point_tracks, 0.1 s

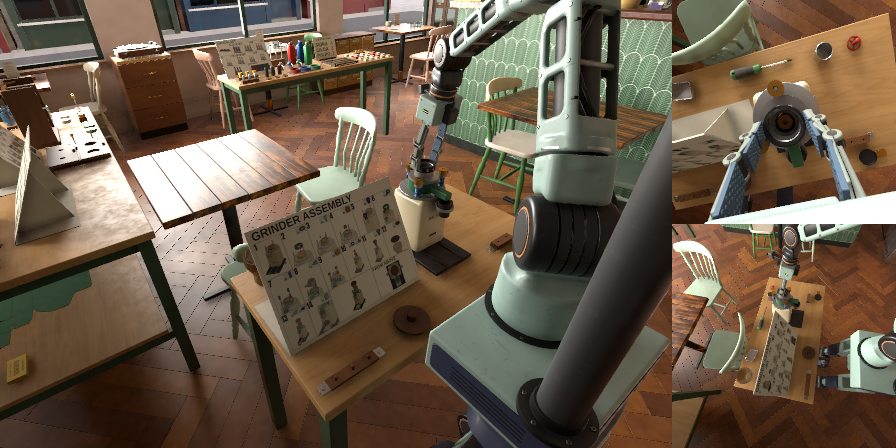R 248 -179 1041, -6 74 67, 82 -35 46, 59. Base. Camera 734, -3 -82 -57
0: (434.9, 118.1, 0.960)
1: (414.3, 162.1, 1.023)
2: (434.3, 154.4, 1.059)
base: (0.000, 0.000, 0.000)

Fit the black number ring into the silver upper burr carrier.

0: (434.7, 120.0, 0.963)
1: (415.4, 163.2, 1.028)
2: (432.9, 156.5, 1.060)
